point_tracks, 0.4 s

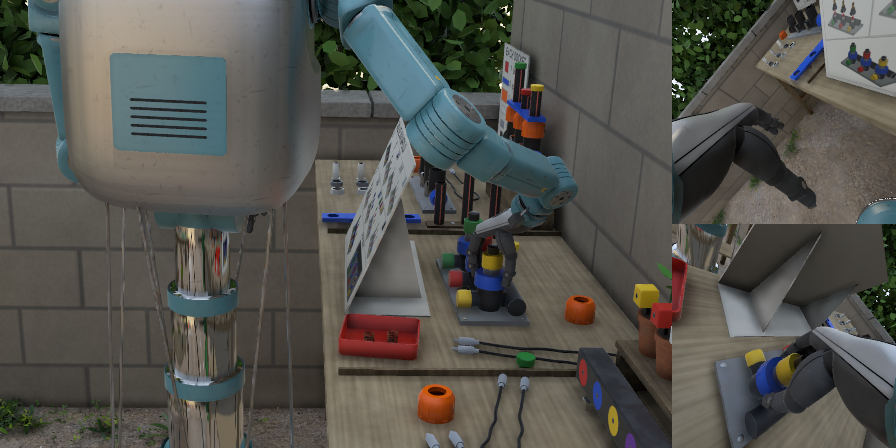R 282 92 1676, -2 95 30, -61 -26 75, 52, tips 15 12 124, 22 80 125, 4 79 125. L -166 -12 1898, -2 95 31, -13 30 -94, 96, tips 15 12 123, 21 -106 124, 4 -106 125. Base. Camera 670, 2 -95 -31
0: (495.5, 210.5, 1.640)
1: (505.3, 279.8, 1.649)
2: (475.9, 268.0, 1.703)
3: (0.015, 0.012, 0.124)
4: (0.022, 0.080, 0.125)
5: (0.004, 0.079, 0.125)
10: (254.2, 160.5, 1.862)
11: (248.2, 225.9, 1.844)
12: (260.1, 209.2, 1.953)
13: (0.015, 0.012, 0.123)
14: (0.021, -0.106, 0.124)
15: (0.004, -0.106, 0.125)
base: (0.000, 0.000, 0.000)

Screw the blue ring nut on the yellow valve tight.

0: (495.7, 210.8, 1.639)
1: (490.0, 279.6, 1.650)
2: (490.8, 268.6, 1.703)
3: (0.016, 0.029, 0.122)
4: (0.021, 0.070, 0.124)
5: (0.004, 0.073, 0.124)
10: (254.2, 160.4, 1.862)
11: (248.3, 225.8, 1.844)
12: (260.2, 209.1, 1.953)
